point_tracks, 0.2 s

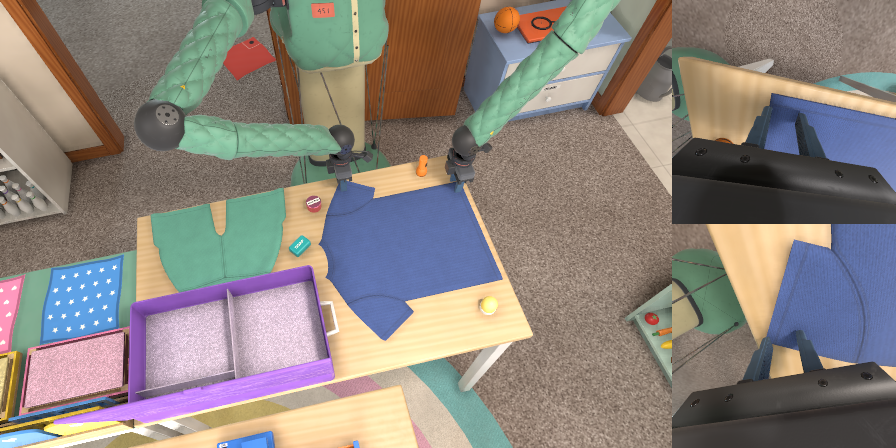R 21 -136 1539, 5 52 85, 19 83 -52, 34. L 387 -130 1511, 5 52 85, 19 83 -52, 34. Base. Camera 2048, -5 -52 -85
0: (339.8, 158.3, 1.437)
1: (339.7, 175.2, 1.553)
2: (342.9, 188.1, 1.525)
10: (461.3, 159.0, 1.409)
11: (457.5, 189.3, 1.497)
12: (452.1, 176.1, 1.525)
base: (0.000, 0.000, 0.000)

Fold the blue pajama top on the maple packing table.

0: (339.9, 159.2, 1.440)
1: (339.8, 175.9, 1.556)
2: (343.0, 188.8, 1.528)
10: (461.5, 159.8, 1.412)
11: (457.7, 189.9, 1.500)
12: (452.3, 176.7, 1.528)
